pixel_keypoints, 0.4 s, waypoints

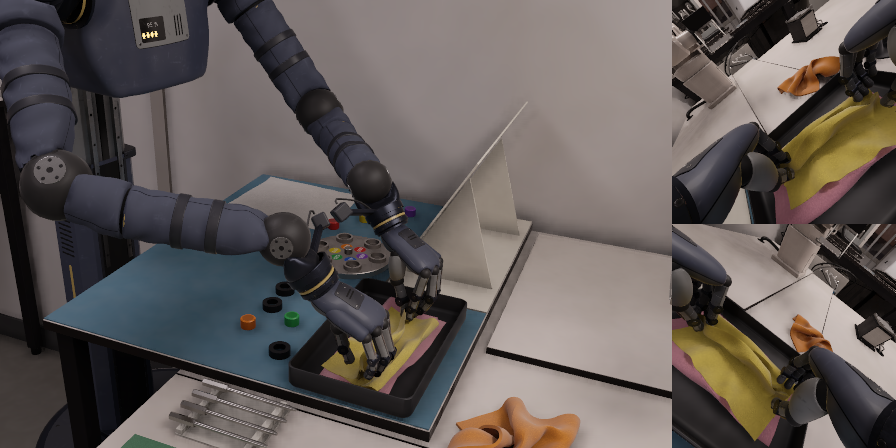R 37 195 1101, 2 86 51, 96 13 -26, 20, tips 15 29 125, 21 65 125, 4 64 125, -13 65 121, -28 68 109. L 121 142 1239, -4 95 30, -80 -22 56, 0, tips 15 -38 125, 21 -50 126, 4 -48 126, -13 -47 121, -28 -49 109. Base. Camera 670, 2 -91 -41

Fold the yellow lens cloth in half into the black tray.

R525607506509703505539712504t500501500i500500500m500500500r500500500l500500500 L578525500566624501579631499t502484494i499509497m500504498r500500500l500499500
